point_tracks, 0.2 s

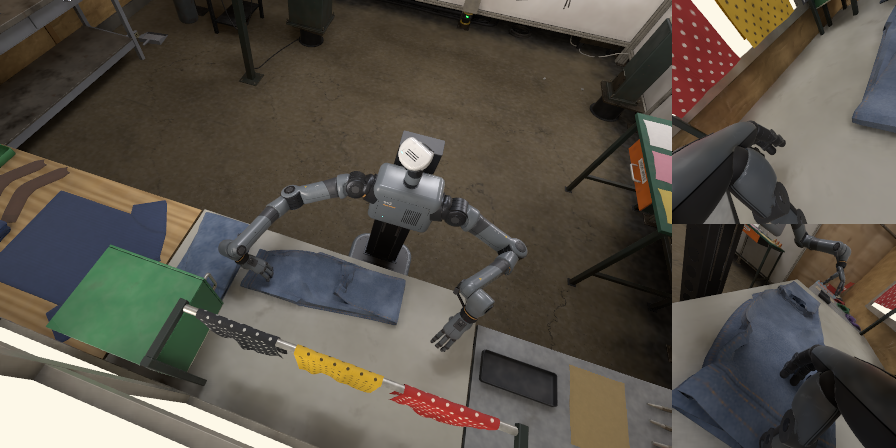R -346 217 1542, -4 52 86, 95 28 -13, 73, tips 17 2 123, 28 91 124, 6 91 124, -17 92 121. L 434 435 1341, -5 50 86, 68 -61 40, 96, tips 17 13 122, 29 -106 123, 6 -107 125, -18 -108 121. Base. Camera 2290, 5 -51 -86
0: (256.1, 258.8, 1.439)
1: (251.2, 266.8, 1.548)
2: (269.7, 272.8, 1.536)
3: (0.017, 0.002, 0.123)
4: (0.028, 0.091, 0.124)
5: (0.006, 0.091, 0.124)
6: (-0.017, 0.092, 0.121)
10: (453.6, 323.9, 1.237)
11: (450.7, 320.5, 1.364)
12: (434.6, 341.8, 1.318)
13: (0.017, 0.013, 0.122)
14: (0.029, -0.106, 0.123)
15: (0.006, -0.107, 0.125)
16: (-0.018, -0.108, 0.121)
base: (0.000, 0.000, 0.000)

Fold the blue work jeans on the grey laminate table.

0: (256.1, 259.2, 1.442)
1: (251.6, 267.2, 1.551)
2: (269.5, 273.0, 1.539)
3: (0.017, 0.006, 0.123)
4: (0.028, 0.089, 0.124)
5: (0.006, 0.090, 0.124)
6: (-0.017, 0.087, 0.121)
10: (453.3, 324.0, 1.237)
11: (450.4, 320.5, 1.364)
12: (434.4, 341.9, 1.318)
14: (0.029, -0.106, 0.124)
16: (-0.018, -0.107, 0.121)
